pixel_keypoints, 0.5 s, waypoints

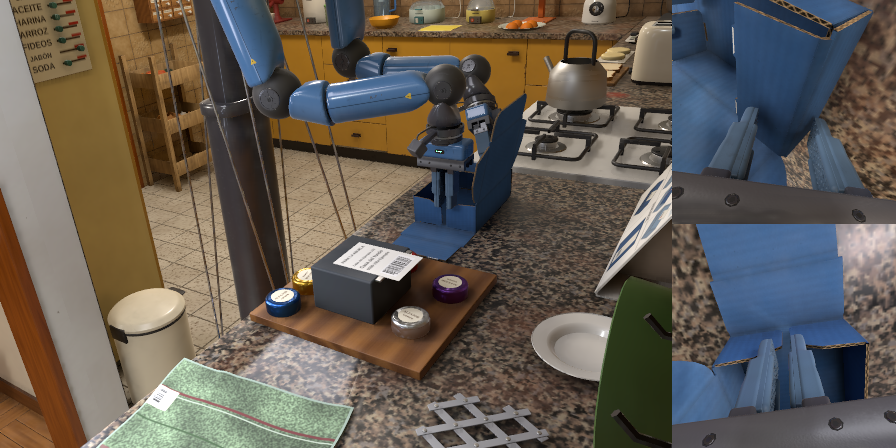R 213 -46 1177, 8 90 43, -84 -17 52, 15. L 335 -129 1308, 11 96 -25, 49 17 86, 47. Base. Camera 542, -8 -90 -43

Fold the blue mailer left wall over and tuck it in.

R607382501617472500598467503 L624351491657419498649423508 B500500500
